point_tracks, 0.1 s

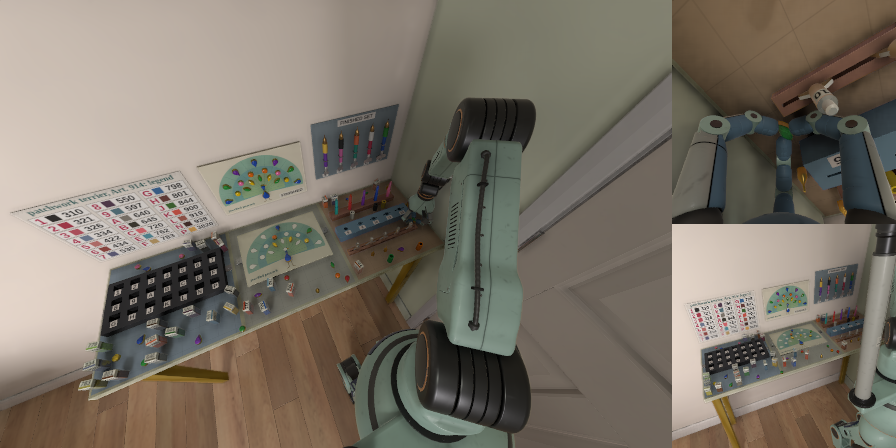R 317 -14 918, -1 59 81, -80 -49 35, 14, tips 0 -15 132, 13 7 132, -13 7 132. Base. Camera 1532, 0 -59 -81
0: (421.8, 199.9, 0.821)
1: (416.3, 221.6, 0.912)
2: (408.7, 217.7, 0.924)
3: (0.000, -0.015, 0.132)
4: (0.013, 0.007, 0.132)
5: (-0.013, 0.007, 0.132)
base: (0.000, 0.000, 0.000)

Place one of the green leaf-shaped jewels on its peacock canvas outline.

0: (422.5, 198.4, 0.815)
1: (415.3, 219.6, 0.908)
2: (410.8, 217.3, 0.915)
3: (0.000, -0.013, 0.131)
4: (0.009, 0.006, 0.130)
5: (-0.010, 0.006, 0.130)
